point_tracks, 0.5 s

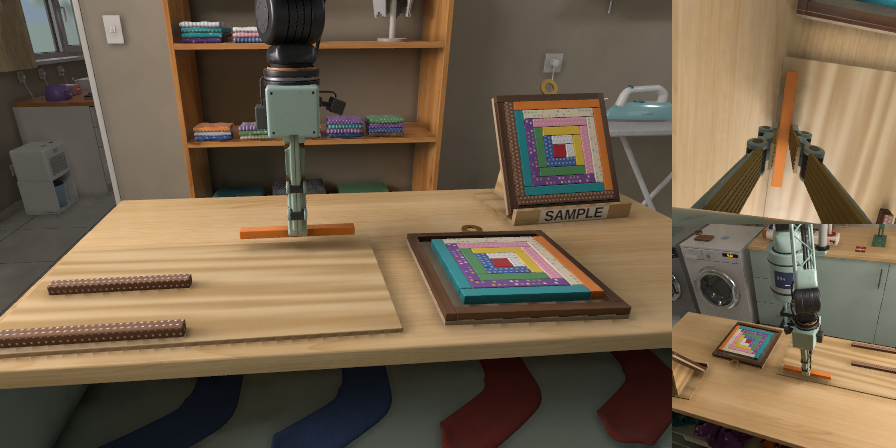R -70 -7 798, 0 91 40, 9 40 -91, 18. Base. Camera 371, 0 -92 -40
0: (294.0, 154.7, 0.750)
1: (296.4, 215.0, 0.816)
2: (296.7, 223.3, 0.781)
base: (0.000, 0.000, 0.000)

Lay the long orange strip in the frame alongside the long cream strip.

0: (352.1, 137.2, 0.742)
1: (350.6, 200.4, 0.804)
2: (352.6, 206.5, 0.776)
